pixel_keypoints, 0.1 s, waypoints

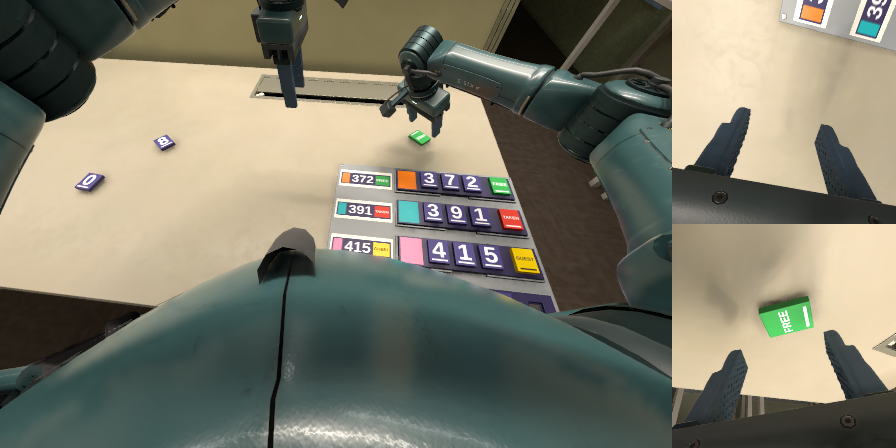R 228 -259 619, 36 24 90, -60 -68 42, 68. L -76 -248 441, 0 53 85, -12 84 -53, 58. Base. Head -8 58. Camera 448, 0 -53 -85

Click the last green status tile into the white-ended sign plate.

R581306527597367524571341522 L446172499 B500500500 E501500
